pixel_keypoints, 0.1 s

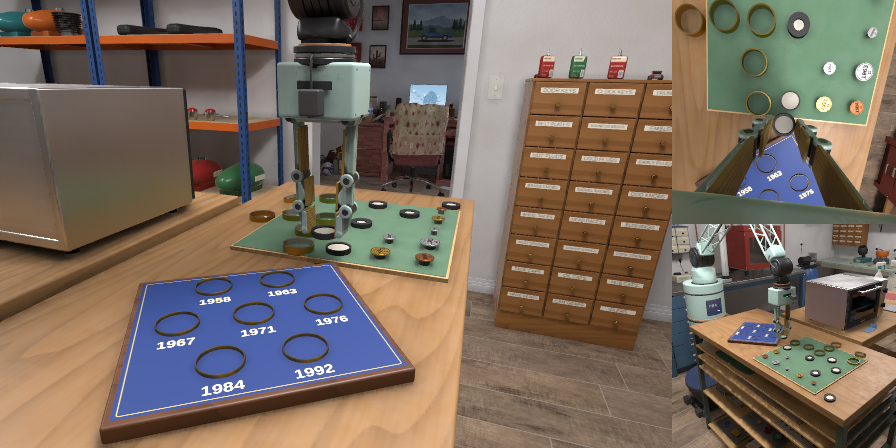R -18 -8 698, -1 94 34, 94 13 -33, 45. Base. Camera 1155, 2 -95 -31

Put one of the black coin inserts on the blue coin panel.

R471389420454503420489512420 B500500500
